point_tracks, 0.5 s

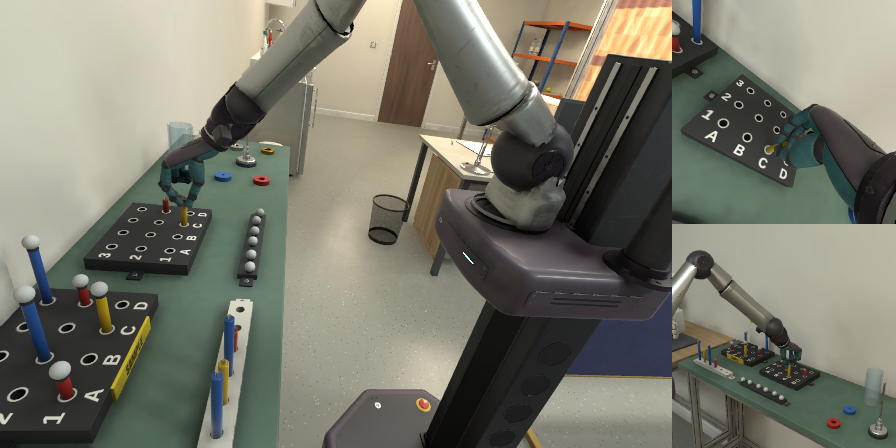R -306 -47 734, -16 87 47, -98 -9 -17, 1, tips 17 40 124, 22 55 121, 3 58 121, -10 40 66, -22 39 59. Base. Camera 1283, 15 -87 -47
0: (181.6, 142.0, 0.678)
1: (189.6, 200.2, 0.736)
2: (178.6, 199.2, 0.733)
3: (0.017, 0.040, 0.124)
4: (0.022, 0.055, 0.121)
5: (0.003, 0.058, 0.121)
6: (-0.010, 0.040, 0.066)
7: (-0.022, 0.039, 0.059)
base: (0.000, 0.000, 0.000)

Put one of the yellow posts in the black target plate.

0: (181.4, 134.7, 0.672)
1: (192.0, 194.2, 0.730)
2: (175.9, 192.7, 0.725)
3: (0.017, 0.034, 0.124)
4: (0.022, 0.060, 0.123)
5: (0.002, 0.064, 0.122)
7: (-0.021, 0.039, 0.059)
